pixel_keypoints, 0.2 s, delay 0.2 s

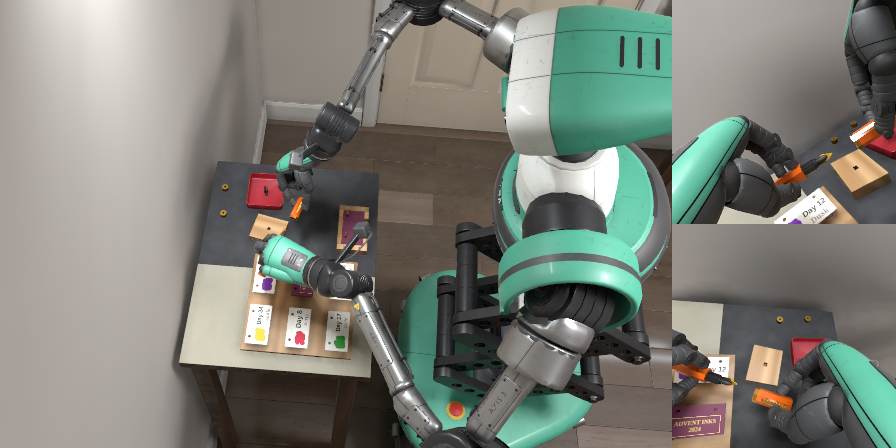R -73 -42 1389, 10 80 60, -82 -28 50, 4, tips 15 33 124, 16 60 125, 7 44 68, -10 41 61, -21 40 55. L -121 56 1356, -35 9 93, 82 50 26, 10, tips 15 -32 125, 25 -58 126, 6 -58 126, -10 -43 57, -21 -39 53. Base. Camera 1988, 4 -52 -85

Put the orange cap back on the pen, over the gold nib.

R451399497463478498455474496t500504499i501496499m500500501r500499500l500500500 L455536500441545499432538501t503479493i498510496m499512494r500500500l500499500 B500500500
